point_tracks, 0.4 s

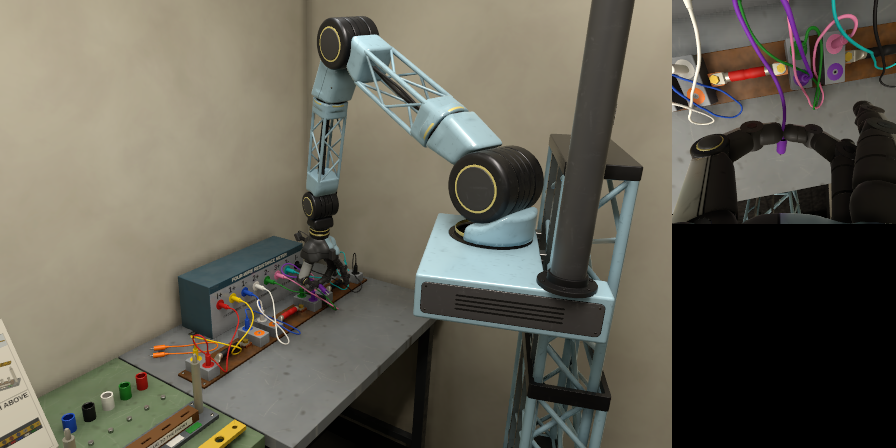R -55 191 1647, -4 90 44, 72 -28 63, 0, tips 0 -13 157, 30 99 175, 0 9 159, -30 96 176. Base. Camera 832, 1 -95 -32
0: (318.0, 250.8, 1.594)
1: (314.7, 286.0, 1.640)
2: (319.5, 283.7, 1.653)
3: (0.000, -0.013, 0.157)
4: (0.030, 0.099, 0.175)
5: (0.000, 0.009, 0.159)
6: (-0.030, 0.096, 0.176)
base: (0.000, 0.000, 0.000)

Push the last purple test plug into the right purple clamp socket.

0: (332.9, 251.1, 1.610)
1: (318.9, 277.8, 1.680)
2: (323.5, 275.7, 1.693)
3: (0.000, 0.006, 0.144)
5: (0.000, -0.023, 0.136)
